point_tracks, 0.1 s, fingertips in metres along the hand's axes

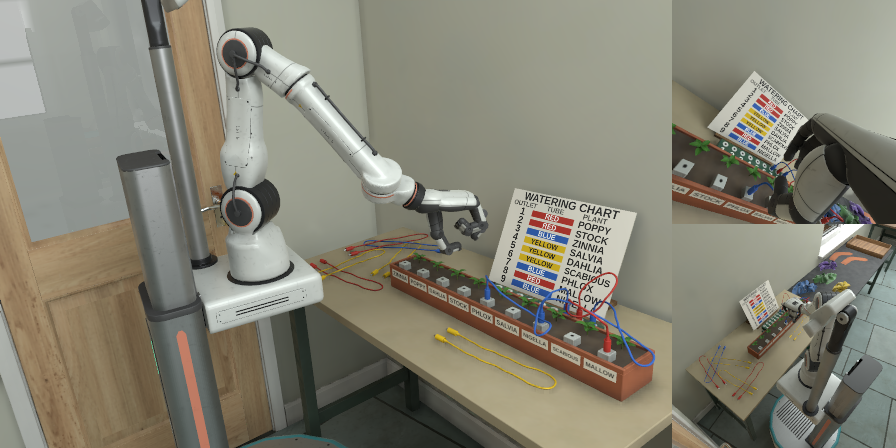R 320 52 1362, 45 85 28, 84 -50 19, 15, tips 24 41 155, 24 93 157, 9 62 105, -14 57 94, -31 55 84. Base. Camera 1558, -10 -94 -33
0: (448.0, 201.9, 1.329)
1: (461.6, 248.5, 1.359)
2: (473.2, 241.0, 1.366)
3 thumb: (0.024, 0.041, 0.155)
4 index: (0.024, 0.093, 0.157)
5 middle: (0.009, 0.062, 0.105)
6 ring: (-0.014, 0.057, 0.094)
7 little: (-0.031, 0.055, 0.084)
base: (0.000, 0.000, 0.000)

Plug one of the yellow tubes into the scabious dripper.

0: (444.4, 213.0, 1.307)
1: (451.3, 259.5, 1.350)
2: (463.2, 252.7, 1.359)
7 little: (-0.030, 0.055, 0.084)
